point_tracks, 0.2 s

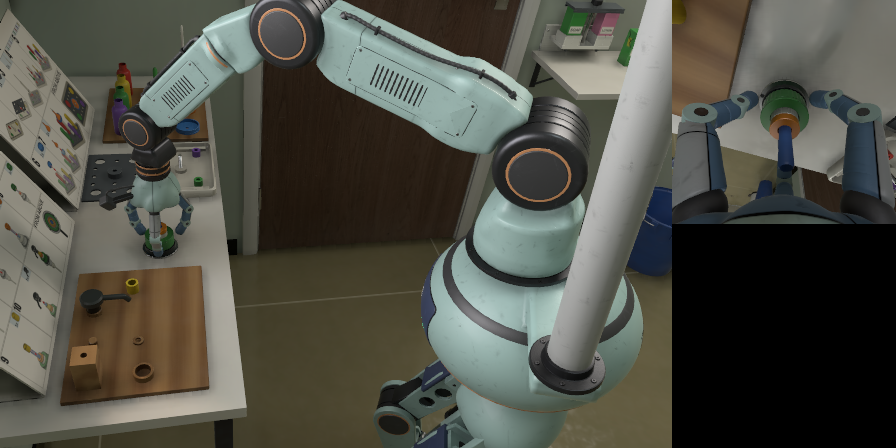R -343 22 1201, -10 77 63, -14 -64 76, 66, tips 0 -41 146, 36 20 146, -35 21 146. Base. Camera 835, 10 -77 -63
0: (153.9, 184.6, 1.126)
1: (157.1, 249.3, 1.169)
2: (160.6, 220.5, 1.234)
3: (0.000, -0.041, 0.146)
4: (0.036, 0.020, 0.146)
5: (-0.035, 0.021, 0.146)
base: (0.000, 0.000, 0.000)

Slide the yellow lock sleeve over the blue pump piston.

0: (153.3, 178.8, 1.118)
1: (156.5, 244.2, 1.160)
2: (160.1, 215.3, 1.226)
3: (0.000, -0.042, 0.146)
4: (0.036, 0.021, 0.146)
